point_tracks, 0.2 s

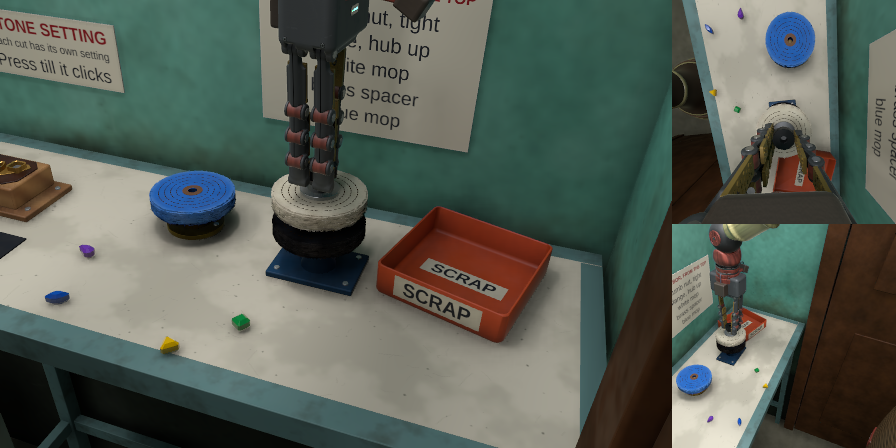R -15 -65 616, -5 83 56, 37 -50 78, 31. Camera 424, 3 -83 -55
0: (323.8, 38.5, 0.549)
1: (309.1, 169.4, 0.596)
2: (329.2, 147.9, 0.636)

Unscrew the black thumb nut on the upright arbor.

0: (323.3, 38.8, 0.548)
1: (322.5, 174.2, 0.589)
2: (317.6, 143.8, 0.641)
